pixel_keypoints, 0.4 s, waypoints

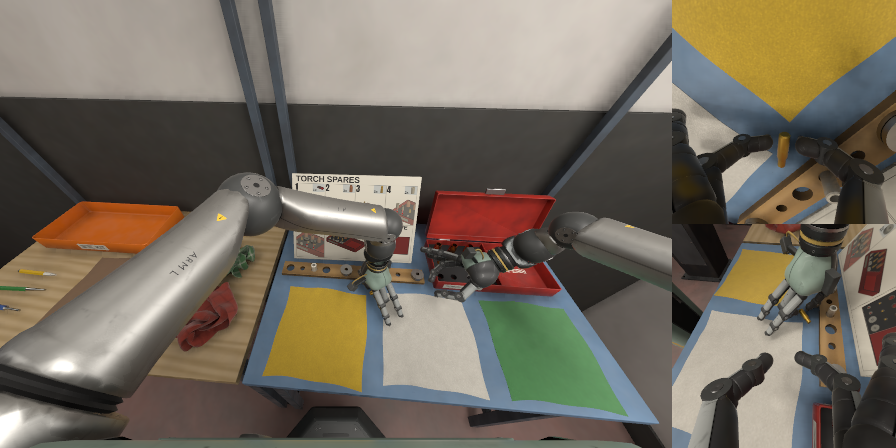R 275 167 610, -74 50 45, -10 -74 67, 24, tips 0 -22 145, 23 103 129, 0 20 147, -23 103 129. L 115 219 715, 3 73 68, -52 -57 64, 23, tips 0 21 129, 23 -102 129, 0 -19 130, -23 -103 129. Base. Head 0 45. Camera 669, 0 -70 -71

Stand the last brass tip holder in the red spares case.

R644562500604603495595577504t500500500i500500500m500500500r500500500 L538571509530594512540613504t500500500i500500500m500500500r500500500 B500500500
